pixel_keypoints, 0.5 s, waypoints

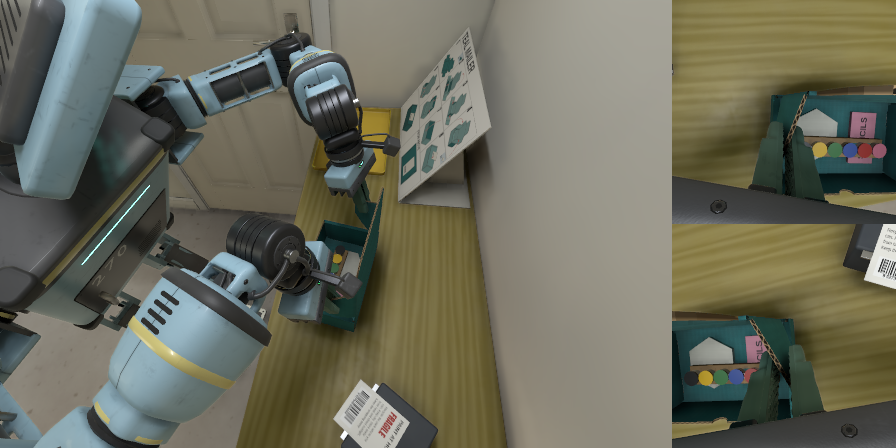R -6 136 517, 37 53 76, -17 85 -50, 11. L 59 -40 626, 31 68 67, -46 72 -52, 5. Base. Camera 668, -5 -55 -83

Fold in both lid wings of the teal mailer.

R468551532499594513494615517 L506415487524483499526473494 B500500500
